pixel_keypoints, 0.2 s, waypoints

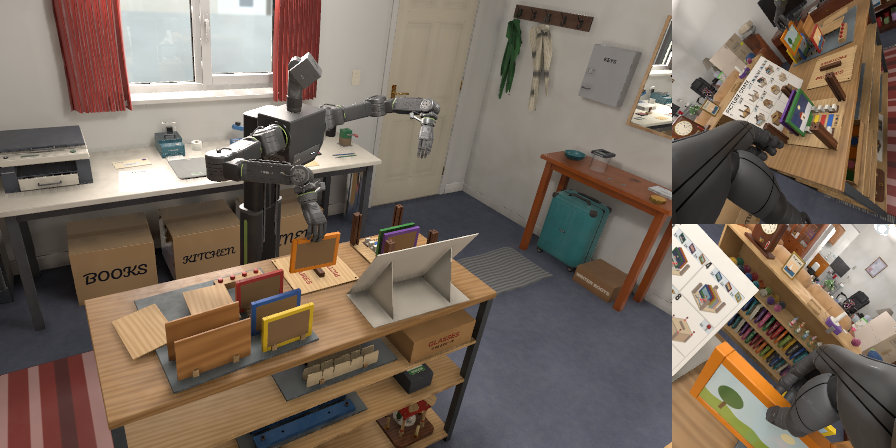R -62 42 1574, -9 87 48, 55 45 -71, 9, tips 13 28 104, 17 50 106, 3 50 105, -11 49 102, -23 46 92. L 377 -323 2175, -9 87 49, 18 -47 87, 81, tips 13 10 103, 18 -89 104, 3 -90 105, -11 -90 102, -24 -88 86. Base. Camera 1079, 9 -87 -48

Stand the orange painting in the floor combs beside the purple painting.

R501456523496502521499506525t501516494i499492497m500496499r500498499l500501500 L587352500583385500582397500 B500500500
